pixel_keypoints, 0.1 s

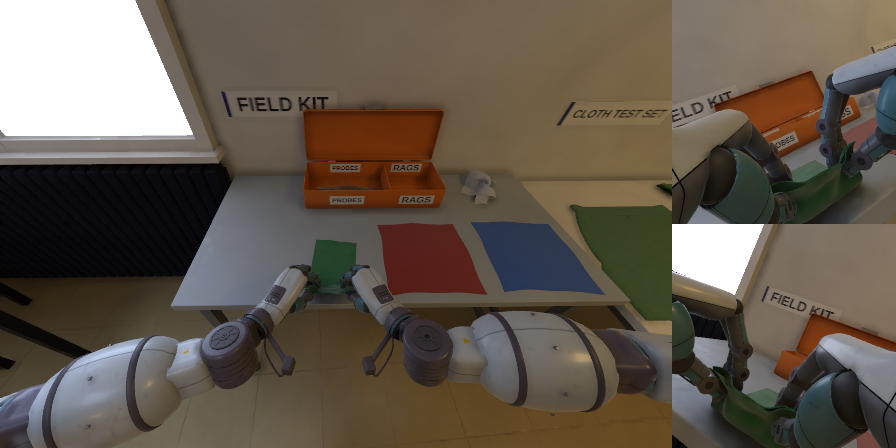R 33 170 638, -37 23 90, -22 -96 16, 0, tips 22 52 151, 30 69 154, 6 66 153. L -62 170 639, 37 22 90, -20 97 -15, 0, tips 22 -51 152, 31 -69 154, 6 -66 152. Base. Head 0 45. Camera 1448, 0 -71 -71

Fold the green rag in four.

R534578507512593499511582502t502517493i499488495m499498499 L451579507475593499477581502t502481493i499515494m500503499 B500500500
